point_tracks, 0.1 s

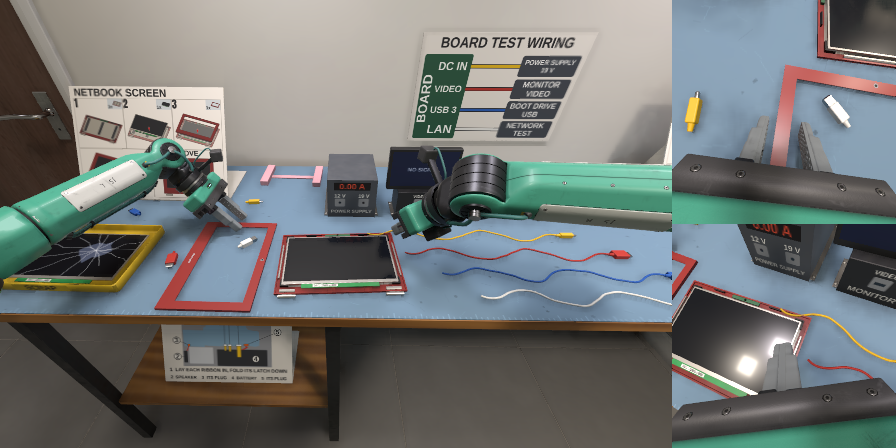R 129 9 597, -33 29 90, 85 -32 42, 0. L -242 -9 728, 62 63 46, -4 61 -79, 36. Base. Head 0 38. Camera 1310, 0 -79 -61
0: (435.9, 207.6, 0.489)
1: (394.3, 229.1, 0.593)
2: (401.7, 225.8, 0.601)
10: (197.2, 186.3, 0.673)
11: (234.2, 226.5, 0.706)
12: (240.9, 212.9, 0.750)
base: (0.000, 0.000, 0.000)
head: (0.009, 0.657)

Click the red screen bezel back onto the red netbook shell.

0: (435.8, 207.6, 0.490)
1: (394.2, 229.1, 0.593)
2: (401.6, 225.8, 0.601)
10: (197.6, 186.4, 0.673)
11: (236.8, 222.0, 0.721)
12: (239.2, 217.2, 0.737)
